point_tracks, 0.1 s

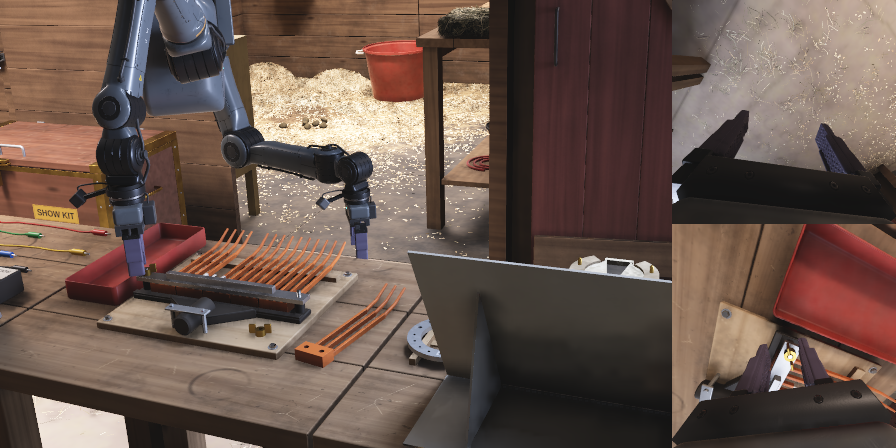R -364 73 1670, 6 93 35, -16 -34 93, 40. L 58 59 2291, 6 93 35, -11 -34 93, 94. Base. Camera 1561, -6 -93 -35
0: (126.7, 201.1, 1.628)
1: (135.2, 269.2, 1.642)
2: (136.7, 256.8, 1.698)
10: (355.7, 201.3, 2.249)
11: (355.1, 238.2, 2.344)
12: (361.2, 254.9, 2.238)
base: (0.000, 0.000, 0.000)

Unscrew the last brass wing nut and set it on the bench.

0: (118.9, 205.3, 1.606)
1: (126.8, 274.5, 1.619)
2: (130.1, 261.6, 1.675)
10: (355.5, 201.4, 2.249)
11: (354.9, 238.3, 2.344)
12: (360.9, 255.0, 2.238)
